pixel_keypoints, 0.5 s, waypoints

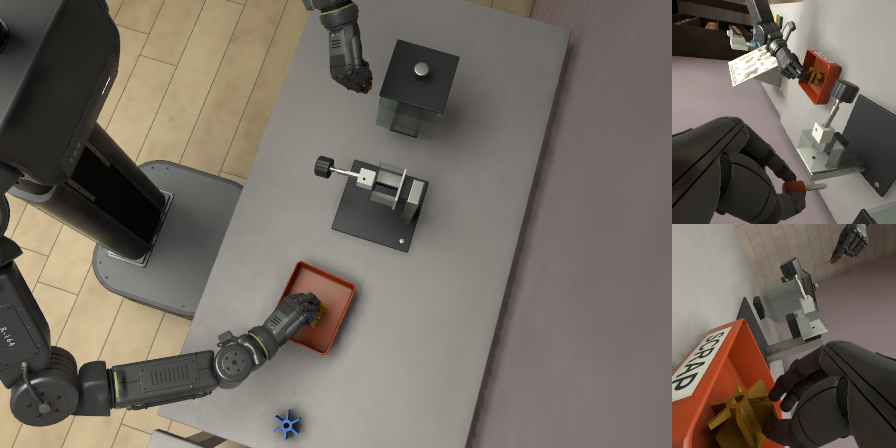R -51 171 1183, 61 7 79, 37 -91 -20, 13, tips 12 26 104, 20 52 105, 5 52 105, -8 35 53, -18 33 48. L 52 -250 1074, 61 39 69, 31 -92 24, 3, tips 13 -27 104, 14 -49 106, 5 -38 54, -8 -35 48, -18 -34 44. Base. Camera 1251, 0 -25 -97

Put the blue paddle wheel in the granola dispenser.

R422655448463654454470638452t500501500i500499500m500499500r500498503l501500502 L486230500530283499526296501t502492498i501510496m500500500r500500500l500500500 B500500500
